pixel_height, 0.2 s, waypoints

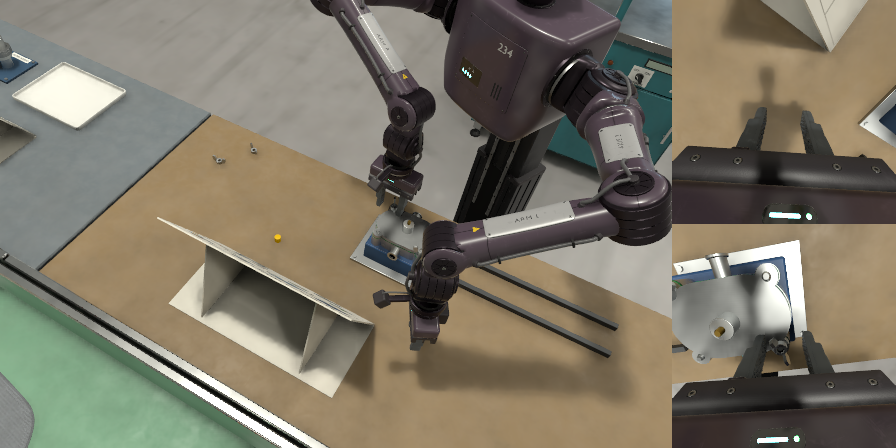R 181 971 827, 1 100 0, -84 0 55, 43. L 215 997 510, 0 100 1, 4 -1 100, 40. Base. Camera 1088, 4 78 62, 100 -5 0

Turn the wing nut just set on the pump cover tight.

R393205112500500500500 L415333091500500500500 B500500500
